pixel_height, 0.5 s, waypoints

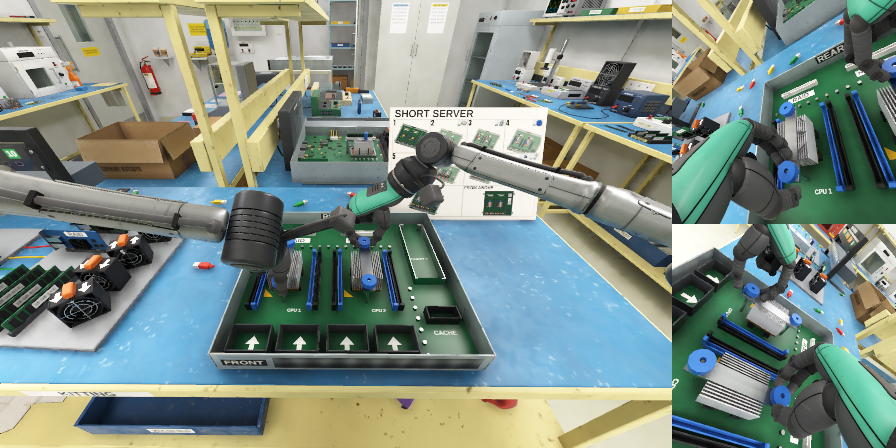R 60 352 395, 0 100 0, -99 0 15, 15, tips 12 31 124, 23 61 125, 3 61 124, -9 40 59, -21 40 53. L -101 352 293, 1 100 0, 35 0 -94, 34, tips 15 -22 124, 24 -72 125, 6 -71 125, -10 -40 66, -22 -39 60. Base. Camera 433, 0 61 79, 100 0 0

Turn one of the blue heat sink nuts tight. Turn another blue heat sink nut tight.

R363239081500502500485t508537482i497482493m502483491r499502497l500501499 L278278081500501500500t500500500i501500500m500500500r500500500l500500500 B500500500
